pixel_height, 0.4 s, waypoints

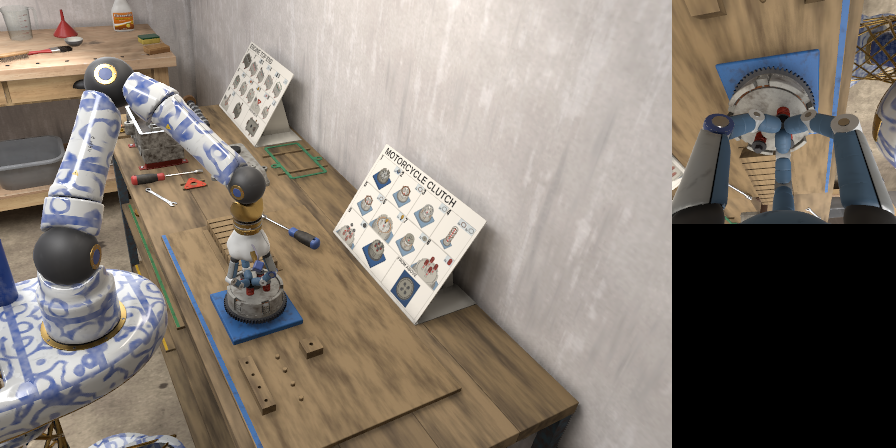R -137 801 941, 0 100 0, -99 0 17, 5, tips 0 -12 133, 9 4 133, -8 3 133. Base. Camera 919, 4 56 83, 100 -7 0

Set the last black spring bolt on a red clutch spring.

R248283117500430500512t500494500i505504500m495504500 B500500500
